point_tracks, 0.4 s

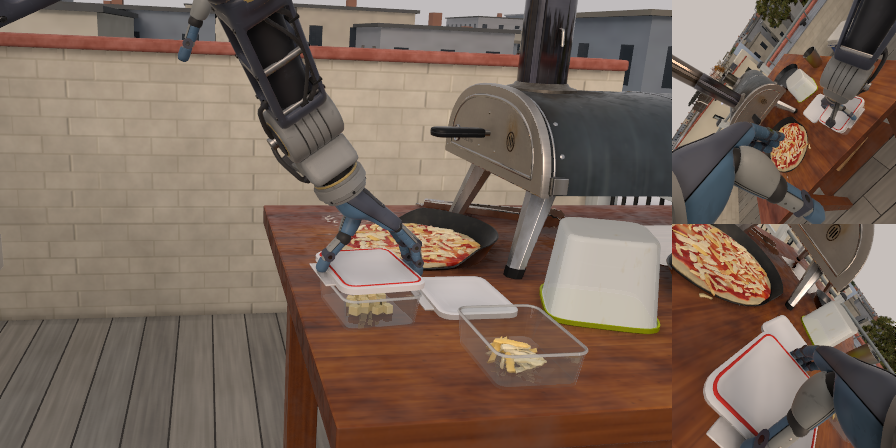R 40 58 888, -10 95 29, 95 1 31, 81, tips 13 -20 97, 18 99 98, 3 100 99, -11 100 96. L -151 -224 908, -5 96 26, -98 0 -19, 81, tips 13 10 103, 18 -89 104, 3 -89 105, -11 -90 102. Camera 345, 5 -96 -26
0: (376.9, 178.1, 0.853)
1: (328.8, 268.2, 0.872)
2: (401.3, 267.4, 0.903)
3: (0.013, -0.020, 0.097)
4: (0.018, 0.099, 0.098)
5: (0.003, 0.100, 0.099)
6: (-0.011, 0.100, 0.096)
10: (222.1, -41.4, 0.877)
11: (183.0, 53.1, 0.899)
12: (259.7, 56.4, 0.918)
13: (0.013, 0.010, 0.103)
14: (0.018, -0.089, 0.104)
15: (0.003, -0.089, 0.105)
16: (-0.011, -0.090, 0.102)

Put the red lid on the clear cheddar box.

0: (376.5, 185.2, 0.857)
1: (328.9, 275.3, 0.874)
2: (401.4, 274.4, 0.905)
3: (0.012, -0.018, 0.098)
4: (0.018, 0.094, 0.100)
5: (0.003, 0.099, 0.099)
10: (221.9, -41.4, 0.877)
11: (183.0, 53.1, 0.899)
12: (259.6, 56.3, 0.918)
